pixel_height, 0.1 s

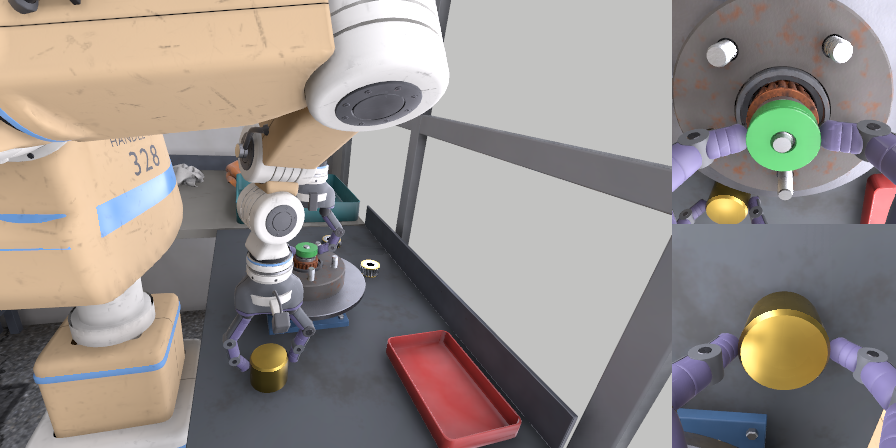R -71 388 397, 0 100 0, -95 0 -31, 56, tips 0 -37 145, 0 36 146. L -33 307 582, 0 100 0, 97 0 26, 39, tips 0 28 131, 0 -28 131. Base. Camera 427, 3 38 92, 100 -8 0

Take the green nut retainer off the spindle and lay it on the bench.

R269346059500500500504t500498500i500502500 L305253120500500500484t500496498i500506498 B500500500
